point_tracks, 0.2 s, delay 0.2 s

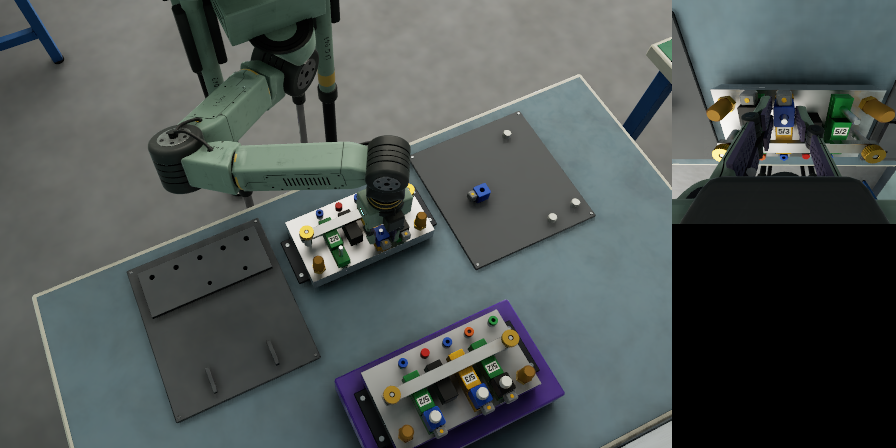R 86 15 1178, 2 44 90, -91 38 -16, 30. Base. Camera 1149, -2 -44 -90
0: (383.3, 201.4, 1.070)
1: (391.9, 225.9, 1.182)
2: (368.6, 235.9, 1.174)
base: (0.000, 0.000, 0.000)

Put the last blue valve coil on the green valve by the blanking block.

0: (384.4, 190.8, 1.043)
1: (395.8, 216.6, 1.155)
2: (367.4, 228.5, 1.146)
